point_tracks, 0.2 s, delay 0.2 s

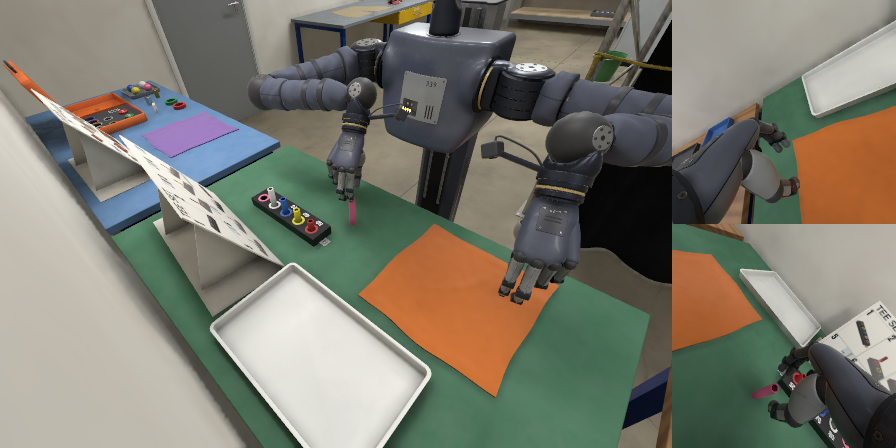R 41 -86 766, 6 73 68, -40 65 -65, 46, tips 15 17 124, 23 77 125, 6 77 125, -10 40 66, -21 39 60. L 285 87 494, 6 73 68, 45 -63 63, 45, tips 15 -17 124, 24 -77 125, 6 -77 125, -10 -41 66, -21 -39 59. Base. Camera 1401, -6 -73 -68
0: (350.3, 145.7, 0.684)
1: (356.1, 181.4, 0.788)
2: (346.6, 196.4, 0.745)
3: (0.015, 0.017, 0.124)
4: (0.023, 0.077, 0.125)
5: (0.006, 0.077, 0.125)
6: (-0.010, 0.040, 0.066)
7: (-0.021, 0.039, 0.060)
10: (540.7, 222.5, 0.412)
11: (512.9, 262.3, 0.515)
12: (509.3, 292.2, 0.474)
13: (0.015, -0.017, 0.124)
14: (0.024, -0.077, 0.125)
15: (0.006, -0.077, 0.125)
16: (-0.010, -0.041, 0.066)
17: (-0.021, -0.039, 0.059)
base: (0.000, 0.000, 0.000)

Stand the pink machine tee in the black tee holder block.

0: (350.5, 150.8, 0.692)
1: (354.5, 188.1, 0.788)
2: (348.5, 197.6, 0.761)
3: (0.015, 0.029, 0.124)
4: (0.023, 0.065, 0.125)
5: (0.006, 0.065, 0.125)
7: (-0.021, 0.039, 0.059)
10: (540.3, 222.2, 0.413)
11: (512.7, 262.1, 0.515)
12: (509.1, 292.0, 0.474)
13: (0.015, -0.017, 0.125)
14: (0.024, -0.076, 0.126)
